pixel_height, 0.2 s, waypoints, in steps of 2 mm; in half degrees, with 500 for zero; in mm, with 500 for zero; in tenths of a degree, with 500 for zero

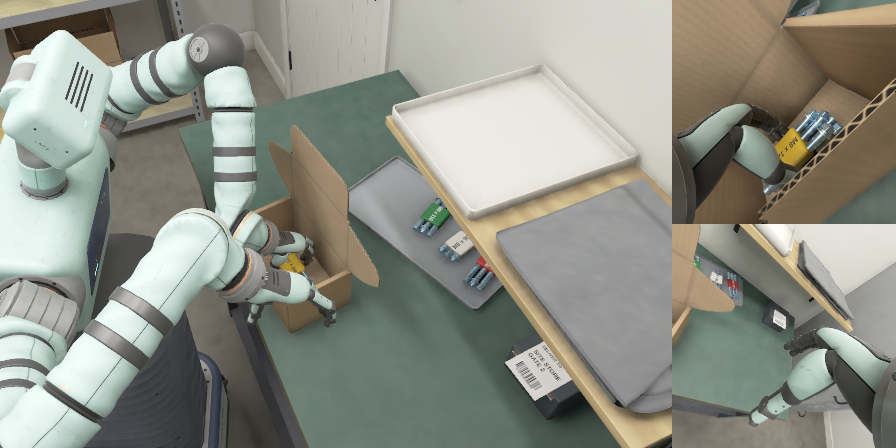R -55 716 437, 0 100 0, 100 0 7, 81, tips 13 -10 103, 18 89 104, 3 90 105. L -76 979 710, -5 100 7, -85 0 -53, 49, tips 13 -8 105, 18 -70 105, 4 -70 105. Base. Camera 1856, 1 77 64, 100 -1 0

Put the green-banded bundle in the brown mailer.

R289316570 L290262443500500500501t500500500i500499500m500499500 B500500500
